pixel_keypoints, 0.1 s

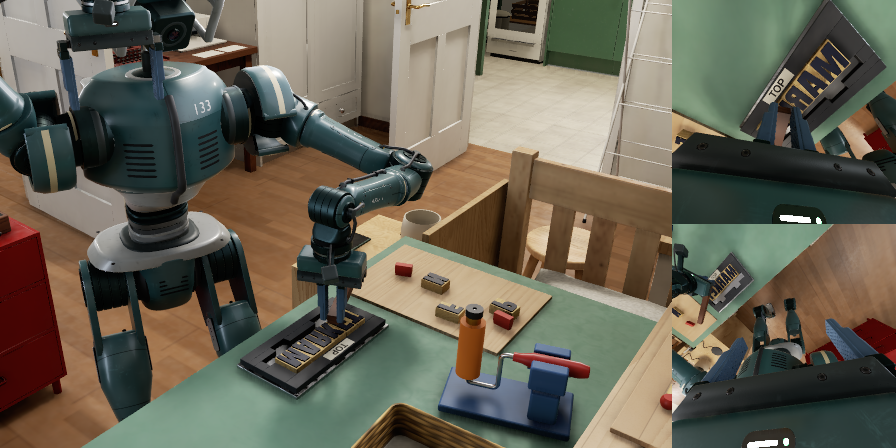R -319 -187 1047, -1 90 44, -88 20 -42, 110. L -6 156 1261, 1 88 47, -97 -12 23, 19. Base. Camera 1627, 1 -90 -44

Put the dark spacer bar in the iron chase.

R271181500 L465555484462641484472644485 B500500500
